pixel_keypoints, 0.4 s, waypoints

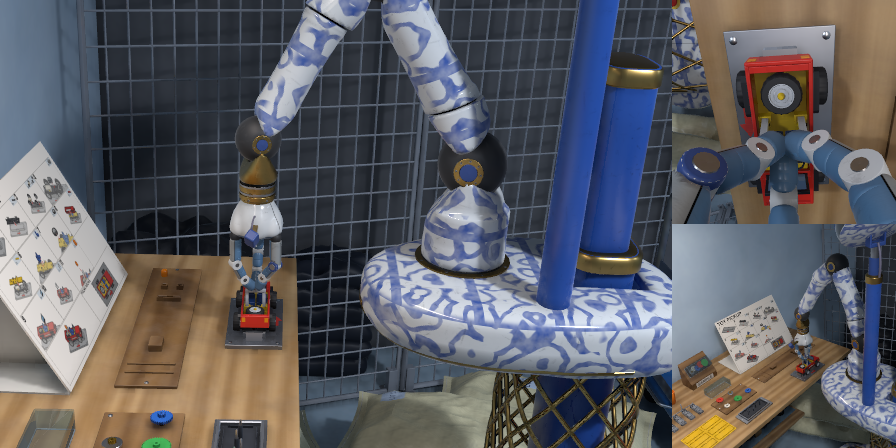R -137 96 1547, -5 93 37, -86 -23 46, 0, tips 0 -7 148, 7 4 148, -8 5 148. Base. Camera 765, 5 -93 -37

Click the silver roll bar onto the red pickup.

R421491502t500508496i491494494m510495495
